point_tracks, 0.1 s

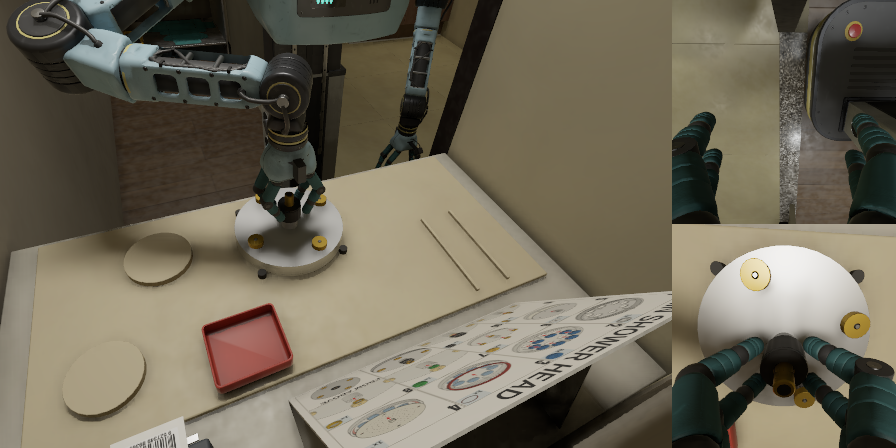R -83 -34 669, -8 68 72, 88 -29 37, 32, tips 19 -25 131, 19 24 131, -19 25 131, -19 -24 131. L 210 -199 1282, -8 68 73, -91 25 -33, 112, tips 19 66 131, 19 -66 131, -19 -66 131, -19 66 131. Base. Camera 1358, 8 -68 -73
0: (287.3, 147.2, 0.582)
1: (274.3, 207.6, 0.660)
2: (301.8, 199.6, 0.679)
3: (0.019, -0.025, 0.131)
4: (0.019, 0.024, 0.131)
5: (-0.019, 0.025, 0.131)
6: (-0.019, -0.024, 0.131)
10: (404.6, 134.3, 1.194)
11: (380.1, 168.3, 1.260)
12: (413.3, 160.6, 1.304)
13: (0.019, 0.066, 0.131)
14: (0.019, -0.066, 0.131)
15: (-0.019, -0.066, 0.131)
16: (-0.019, 0.066, 0.131)
base: (0.000, 0.000, 0.000)

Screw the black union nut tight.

0: (287.4, 147.3, 0.582)
1: (280.6, 212.8, 0.652)
2: (295.8, 194.9, 0.686)
4: (0.019, 0.023, 0.131)
